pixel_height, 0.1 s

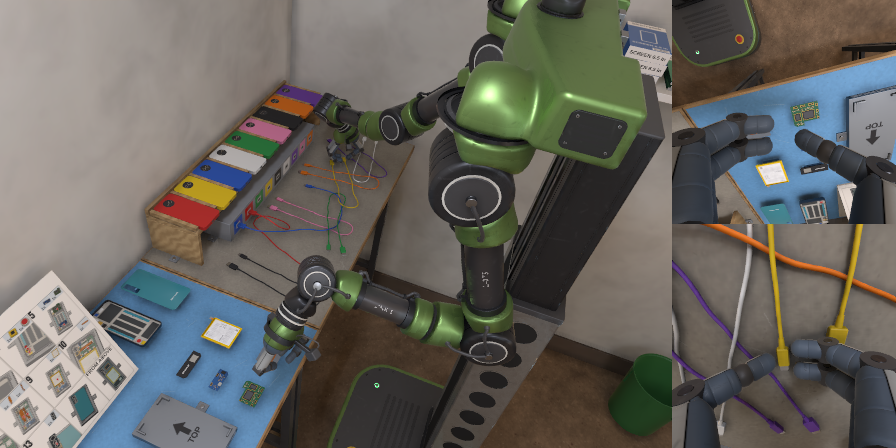R 124 1059 1480, 2 100 7, -98 4 -20, 14, tips 0 -16 129, 12 15 131, -12 15 131. L -34 942 576, -7 100 2, -66 -3 -75, 19, tips 0 18 129, 12 -17 131, -12 -17 131. Base. Camera 1063, 6 68 73, 100 -9 0

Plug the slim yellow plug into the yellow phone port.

R343159003500500500499t500502500i500498500m500498500 L278362121500500500499t500500500i500500500m500500500 B500500500
